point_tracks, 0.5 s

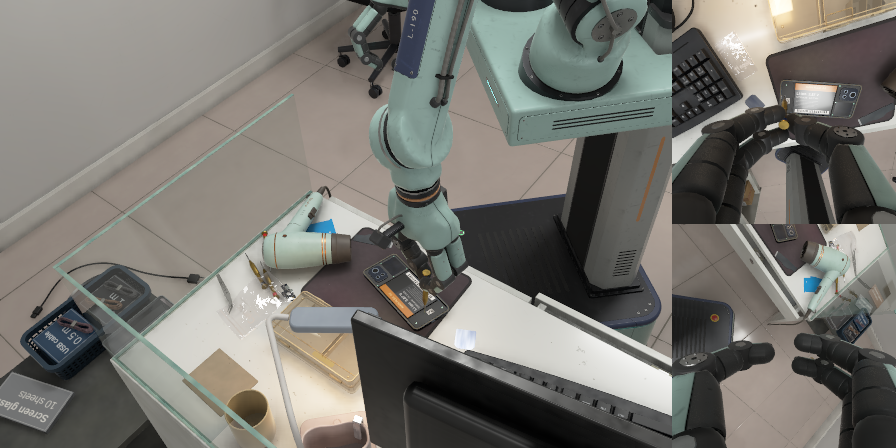R 93 -295 1210, -18 88 44, -97 -8 -23, 20, tips 0 -22 158, 15 20 160, -15 20 160. L 144 76 988, 19 67 72, -63 -48 61, 0, tips 0 12 177, 15 -7 173, -15 -4 174. Camera 886, -11 -70 -71
0: (398.2, 1.1, 1.157)
1: (394.2, 68.1, 1.215)
2: (374.0, 65.3, 1.205)
3: (0.000, -0.022, 0.158)
4: (0.015, 0.020, 0.160)
5: (-0.015, 0.020, 0.160)
10: (421.3, 220.1, 0.902)
11: (423.6, 269.2, 0.994)
12: (432.9, 276.0, 0.982)
13: (0.000, 0.012, 0.177)
14: (0.015, -0.007, 0.173)
15: (-0.015, -0.004, 0.174)

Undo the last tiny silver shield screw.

0: (398.1, 1.2, 1.157)
1: (394.1, 68.2, 1.215)
2: (373.8, 65.3, 1.206)
4: (0.015, 0.021, 0.159)
10: (426.5, 216.4, 0.905)
11: (435.9, 270.1, 0.989)
12: (431.2, 279.2, 0.977)
13: (0.000, -0.002, 0.171)
14: (0.015, 0.009, 0.164)
